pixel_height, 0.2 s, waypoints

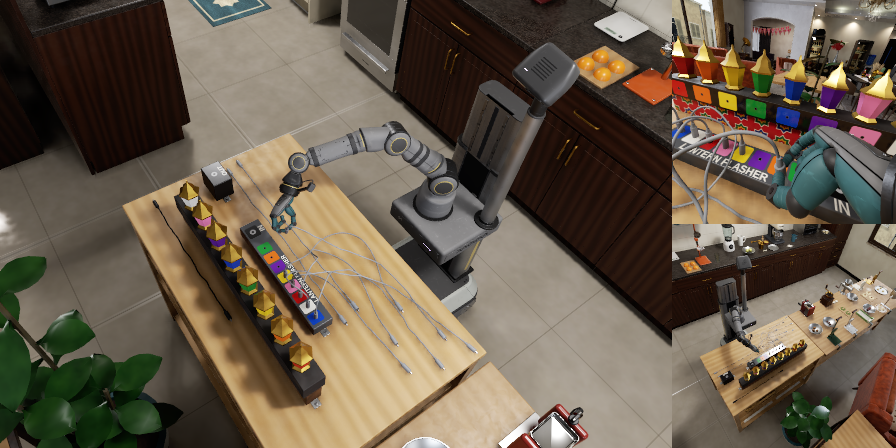R -81 1328 961, 29 81 -50, -86 0 -51, 3, tips 15 27 91, 15 49 92, 5 38 53. Base. Camera 1444, 4 80 60, 100 -5 0

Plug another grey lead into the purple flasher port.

R281245102483503491498t501510495i501491495m500500500 B500500500
